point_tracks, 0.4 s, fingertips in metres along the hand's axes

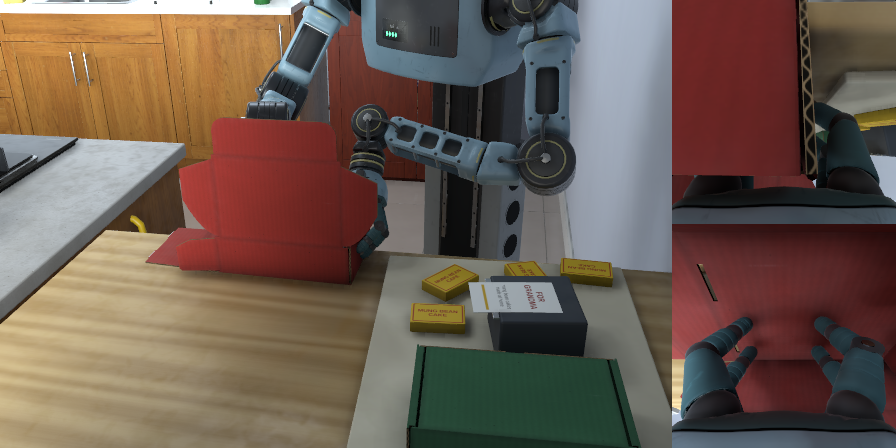R -116 43 1276, -1 97 25, 97 7 -23, 63, tips 19 -40 131, 19 40 131, -19 41 131, -19 -40 131. L 32 41 1232, -15 95 -27, 97 8 -23, 4, tips 19 13 130, 19 -8 131, -19 -8 131, -19 12 131. Base. Camera 616, -3 -90 -44
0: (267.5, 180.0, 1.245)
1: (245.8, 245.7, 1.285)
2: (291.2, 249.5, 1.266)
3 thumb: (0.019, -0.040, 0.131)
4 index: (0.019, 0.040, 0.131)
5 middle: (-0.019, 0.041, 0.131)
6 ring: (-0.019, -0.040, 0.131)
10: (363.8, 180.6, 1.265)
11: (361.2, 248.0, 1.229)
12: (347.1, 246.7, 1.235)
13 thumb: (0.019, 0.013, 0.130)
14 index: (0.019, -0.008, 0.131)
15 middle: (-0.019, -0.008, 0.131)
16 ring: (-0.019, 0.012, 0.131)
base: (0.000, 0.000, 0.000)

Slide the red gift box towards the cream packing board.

0: (234.8, 163.9, 1.252)
1: (216.3, 230.6, 1.292)
2: (261.6, 232.6, 1.271)
4 index: (0.019, 0.041, 0.131)
10: (364.9, 181.2, 1.263)
11: (361.2, 248.6, 1.229)
12: (349.6, 247.5, 1.233)
13 thumb: (0.019, 0.006, 0.128)
14 index: (0.019, 0.008, 0.123)
15 middle: (-0.019, 0.006, 0.124)
16 ring: (-0.019, -0.004, 0.123)
